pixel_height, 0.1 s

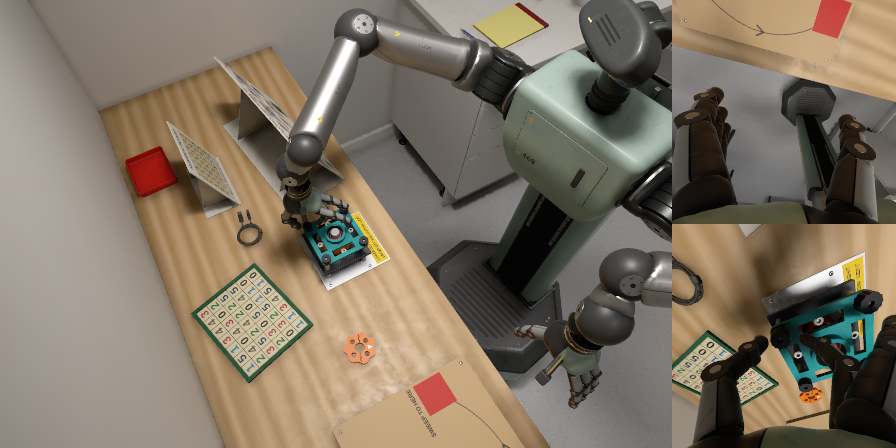R -112 1096 662, 5 100 1, 99 -6 16, 36, tips 0 -28 145, 23 103 129, 0 26 147, -23 103 129. L 367 945 256, 0 100 0, -60 0 80, 126, tips 0 76 145, 23 -74 147, 0 -74 147, -23 -74 147. Base. Camera 1222, -3 86 51, 100 4 0

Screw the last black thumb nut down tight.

R307221125500441500500t500500500i500500500m500501500r500501499 L550361276 B500500500
